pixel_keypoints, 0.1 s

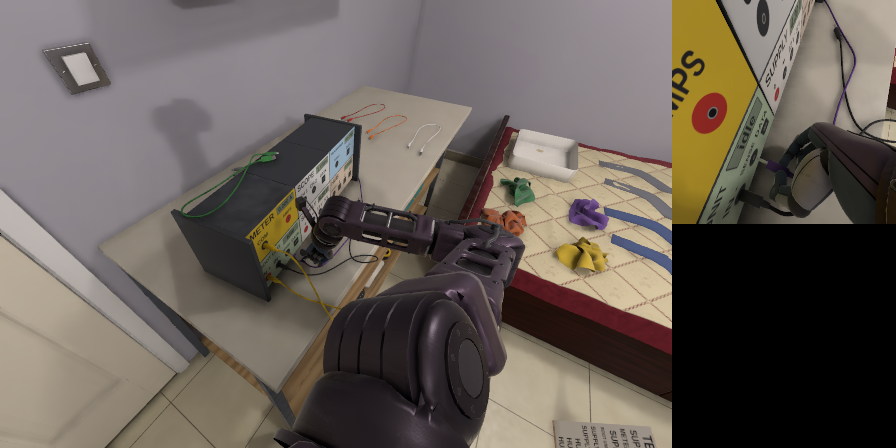R -90 90 663, -70 65 30, 39 -1 92, 1, tips 14 29 91, 16 46 93, 6 38 52, -8 36 47, -19 35 42. Base. Head -65 44. Camera 1367, 0 -71 -70

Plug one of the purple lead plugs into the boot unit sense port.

R496506500461554505463552495t502512494i502489492m500500500r500500500l500500501 B500500500
